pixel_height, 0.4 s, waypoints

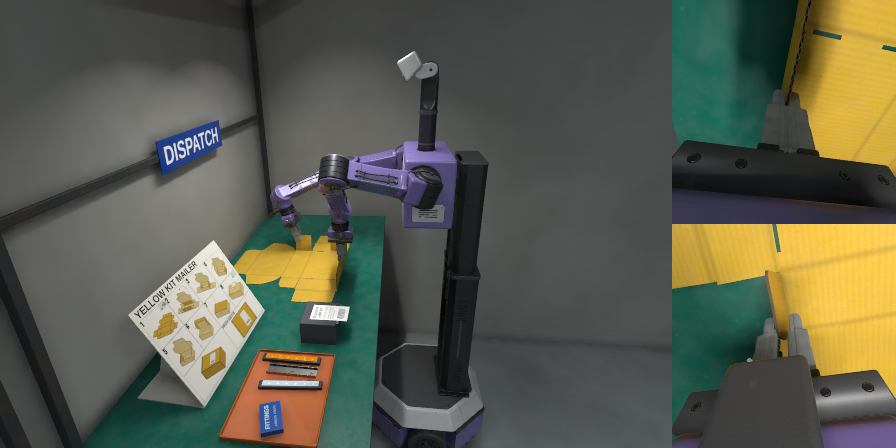R -194 732 1627, 30 95 -4, -15 0 -99, 13. L -4 728 1417, 0 100 0, -99 0 14, 3. Base. Camera 797, -1 38 92, 100 3 0

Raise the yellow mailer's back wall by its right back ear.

R298236070501500508487 L340258061500499500498 B500500500
